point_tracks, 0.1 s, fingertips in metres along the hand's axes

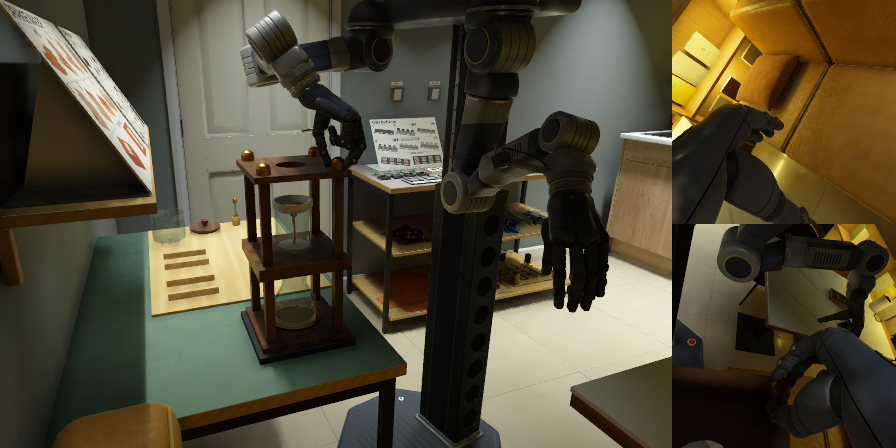R 3 -117 872, -2 95 32, 100 4 -7, 18, tips 15 30 124, 24 63 125, 6 64 125, -10 40 64, -21 39 57. L 331 90 718, 0 95 31, 21 -31 93, 96, tips 15 12 123, 21 -106 124, 4 -106 125, -13 -107 122, -28 -104 102. Base. Camera 547, 0 -95 -32
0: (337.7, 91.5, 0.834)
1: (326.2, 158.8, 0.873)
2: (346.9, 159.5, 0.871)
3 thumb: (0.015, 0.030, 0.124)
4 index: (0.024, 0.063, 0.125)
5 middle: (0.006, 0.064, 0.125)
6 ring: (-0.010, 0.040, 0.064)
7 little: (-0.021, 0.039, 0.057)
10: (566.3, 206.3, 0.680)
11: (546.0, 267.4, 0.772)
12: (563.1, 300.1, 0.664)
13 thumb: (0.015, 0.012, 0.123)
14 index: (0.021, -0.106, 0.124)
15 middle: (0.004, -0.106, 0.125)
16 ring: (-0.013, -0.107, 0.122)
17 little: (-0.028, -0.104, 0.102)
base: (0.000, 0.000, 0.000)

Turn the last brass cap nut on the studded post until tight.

0: (337.9, 90.6, 0.834)
1: (331.3, 157.7, 0.877)
2: (342.5, 159.0, 0.867)
3 thumb: (0.017, 0.047, 0.118)
4 index: (0.023, 0.055, 0.122)
5 middle: (0.006, 0.055, 0.122)
6 ring: (-0.010, 0.040, 0.061)
7 little: (-0.021, 0.039, 0.056)
10: (566.0, 206.1, 0.681)
11: (545.8, 267.2, 0.772)
12: (562.9, 299.8, 0.665)
